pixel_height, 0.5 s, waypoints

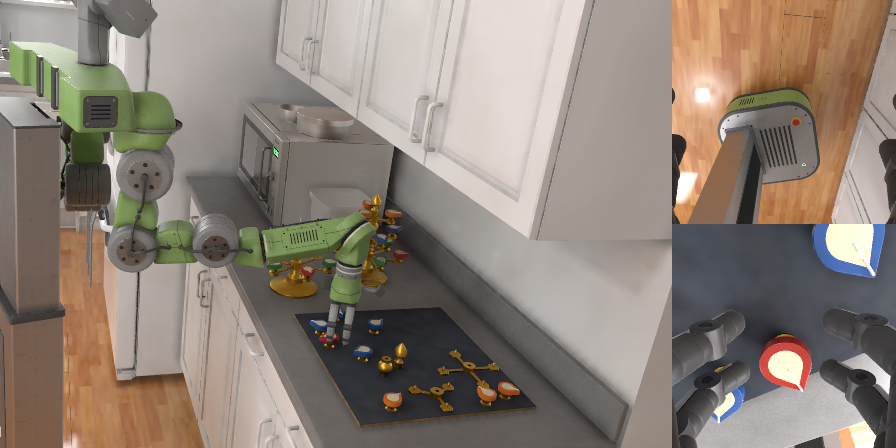R 118 843 1566, 0 100 0, -12 0 -99, 46, tips 18 -31 147, 18 31 147, -18 31 147, -18 -32 147. L -680 858 2136, 0 100 0, 92 0 39, 126, tips 18 74 147, 18 -74 147, -18 -74 147, -18 74 147. Base. Camera 893, 4 35 94, 99 -13 0

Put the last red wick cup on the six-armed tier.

R338335037500500500499t500500500i500500500m500500500r500500500 L075213035500500500500
